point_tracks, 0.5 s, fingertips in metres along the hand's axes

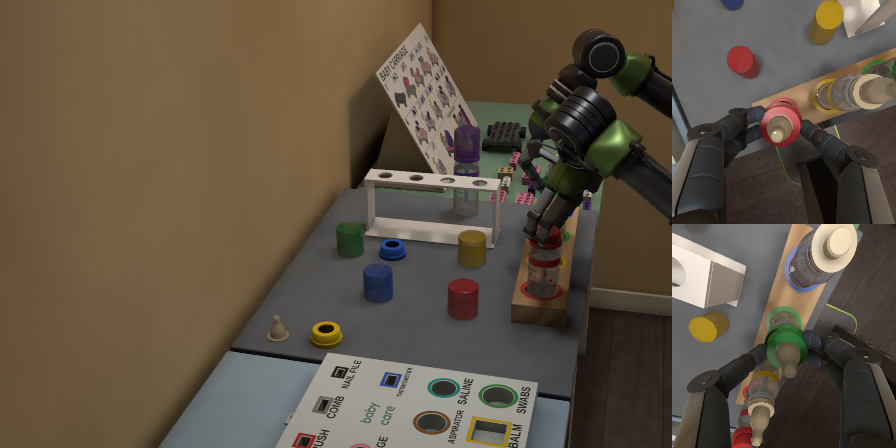R 382 -76 1645, 8 88 47, 98 -15 12, 35, tips 0 -24 143, 12 27 146, -12 28 146. L 336 9 1477, -23 78 59, 67 -31 67, 35, tips 0 23 143, 12 -28 146, -12 -29 145. Base. Camera 831, -5 -89 -45
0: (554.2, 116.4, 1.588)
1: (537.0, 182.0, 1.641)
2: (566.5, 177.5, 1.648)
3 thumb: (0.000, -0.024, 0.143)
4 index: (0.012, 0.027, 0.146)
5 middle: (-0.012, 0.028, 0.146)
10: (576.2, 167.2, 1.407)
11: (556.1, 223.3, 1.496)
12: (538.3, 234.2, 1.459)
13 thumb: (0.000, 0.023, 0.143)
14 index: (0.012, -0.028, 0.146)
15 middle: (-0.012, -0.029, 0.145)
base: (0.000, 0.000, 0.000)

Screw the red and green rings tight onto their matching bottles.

0: (554.0, 116.9, 1.589)
1: (539.7, 181.8, 1.643)
2: (561.2, 179.1, 1.648)
3 thumb: (0.000, 0.006, 0.129)
4 index: (0.012, -0.002, 0.136)
5 middle: (-0.012, -0.001, 0.137)
10: (576.0, 158.1, 1.422)
11: (545.7, 219.3, 1.495)
12: (546.1, 229.8, 1.460)
13 thumb: (0.000, -0.008, 0.129)
14 index: (0.012, 0.000, 0.137)
15 middle: (-0.012, -0.001, 0.137)
